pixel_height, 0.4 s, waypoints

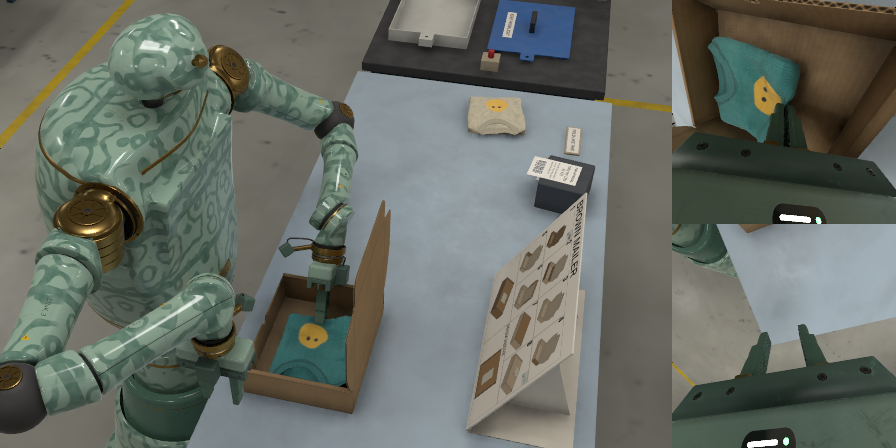R -198 1143 890, 1 100 0, 96 -1 -28, 39. L -49 1322 1218, -12 87 -47, 22 48 85, 4. Base. Camera 1366, -1 66 75, 100 1 0

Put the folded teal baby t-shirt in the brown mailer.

L322311043501500500496 B500500500
